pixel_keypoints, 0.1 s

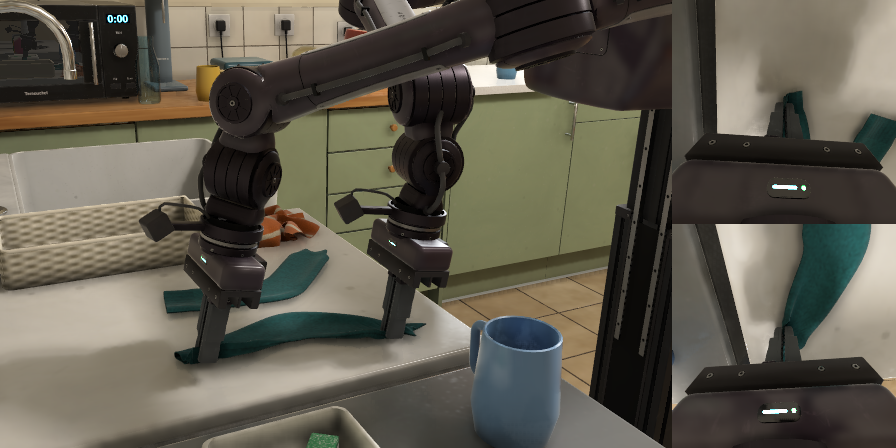R 69 124 862, -17 95 27, -42 -31 85, 3. L -146 141 798, -22 95 22, -50 -30 81, 3. Base. Camera 1258, 2 -95 -32

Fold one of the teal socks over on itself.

R576494497562642494551627499 L394520494370664495379680490 B500500500
